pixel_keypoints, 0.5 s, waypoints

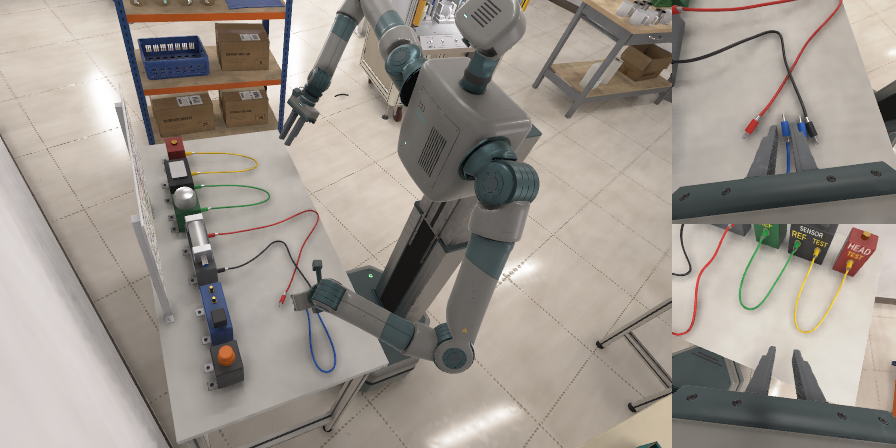R -195 -326 1564, -52 73 43, -59 -68 43, 30. L -104 229 1270, -33 19 92, 90 -23 37, 22. Base. Camera 1153, 16 -62 -76

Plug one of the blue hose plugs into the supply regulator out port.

R464333500452378500445367500 L477608507470608504461612507 B500500500
